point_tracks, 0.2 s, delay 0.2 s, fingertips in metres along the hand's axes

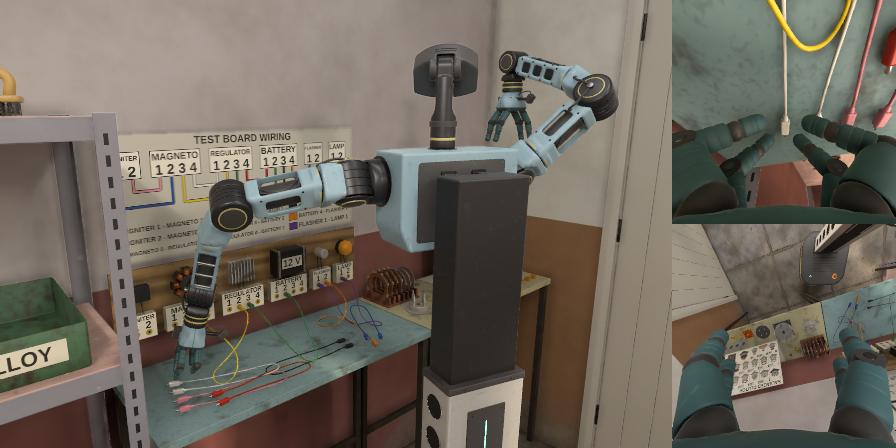R 540 -272 1507, 1 98 22, -93 9 -37, 112, tips 19 -66 131, 19 66 131, -19 66 131, -19 -66 131. L -403 391 1279, -25 96 12, 36 20 -91, 29, tips 19 23 109, 19 -23 109, -19 -18 131, -19 18 132. Base. Camera 692, -1 -98 -22
0: (510.7, 96.0, 1.481)
1: (524.5, 135.3, 1.531)
2: (491.0, 136.2, 1.483)
3 thumb: (0.019, -0.066, 0.131)
4 index: (0.019, 0.066, 0.131)
5 middle: (-0.019, 0.066, 0.131)
6 ring: (-0.019, -0.066, 0.131)
10: (192.5, 328.2, 1.265)
11: (183.6, 375.2, 1.257)
12: (182.3, 366.3, 1.302)
13 thumb: (0.019, 0.023, 0.109)
14 index: (0.019, -0.023, 0.109)
15 middle: (-0.019, -0.018, 0.131)
16 ring: (-0.019, 0.018, 0.132)
base: (0.000, 0.000, 0.000)

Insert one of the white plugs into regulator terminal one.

0: (510.7, 96.0, 1.481)
1: (524.5, 135.3, 1.531)
2: (491.0, 136.3, 1.483)
10: (193.1, 336.3, 1.270)
11: (184.1, 383.2, 1.262)
12: (182.9, 373.8, 1.307)
14 index: (0.019, -0.024, 0.109)
